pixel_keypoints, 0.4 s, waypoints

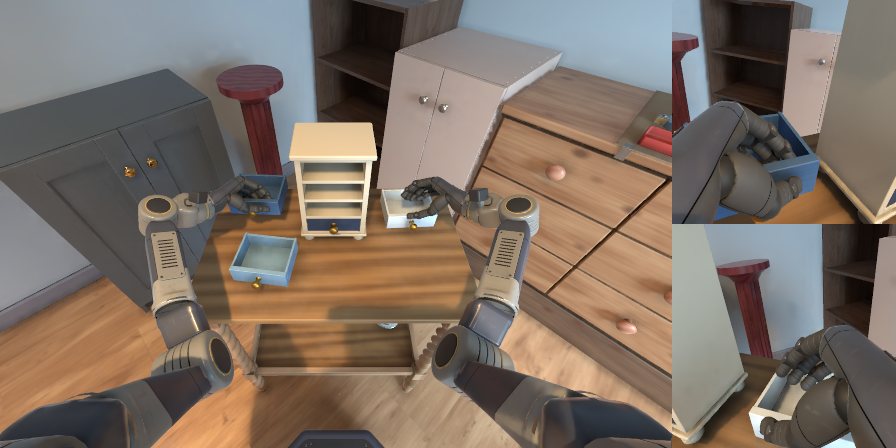R 182 -48 732, -75 35 56, -9 -89 44, 42, tips 14 18 125, 21 75 125, 4 75 125, -12 76 122, -28 77 110. L -175 -51 736, 75 34 57, -10 91 -41, 7, tips 16 -34 124, 21 -58 125, 4 -54 125, -12 -51 121, -27 -54 110. Base. Head 0 48. Camera 1349, 0 -67 -75

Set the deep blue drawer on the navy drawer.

R619439500574488498570452502t500500500i500500500m500500500r500500500l500500500 L372445383424479401426468397t501477491i499515494m500508496r501503499l500500500 B500500500 E501500
